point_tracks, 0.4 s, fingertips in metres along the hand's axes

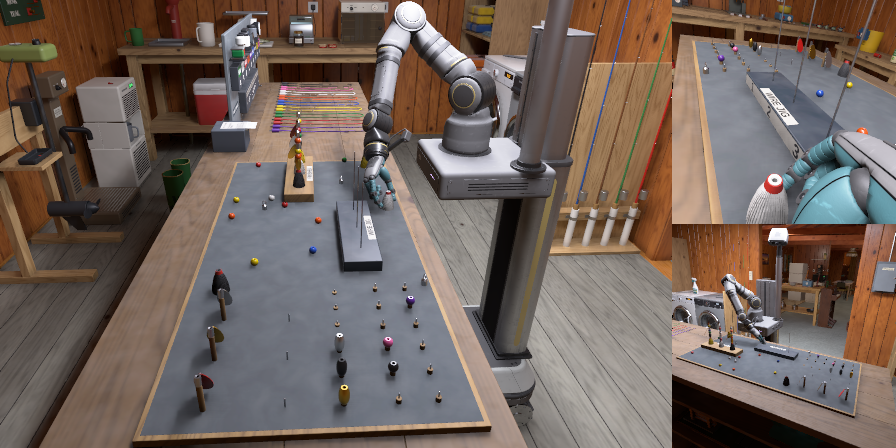R 124 -58 1197, 42 91 6, -66 35 -66, 26, tips 12 13 104, 13 66 105, 5 37 63. Base. Camera 535, 0 -89 -46
0: (365.2, 155.2, 1.190)
1: (390.7, 196.6, 1.212)
2: (379.7, 202.4, 1.181)
3 thumb: (0.012, 0.013, 0.104)
4 index: (0.013, 0.066, 0.105)
5 middle: (0.005, 0.037, 0.063)
base: (0.000, 0.000, 0.000)

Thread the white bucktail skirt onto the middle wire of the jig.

0: (365.3, 155.7, 1.190)
1: (389.9, 197.6, 1.209)
2: (380.7, 202.5, 1.184)
3 thumb: (0.012, 0.018, 0.104)
4 index: (0.013, 0.061, 0.105)
5 middle: (0.005, 0.037, 0.062)
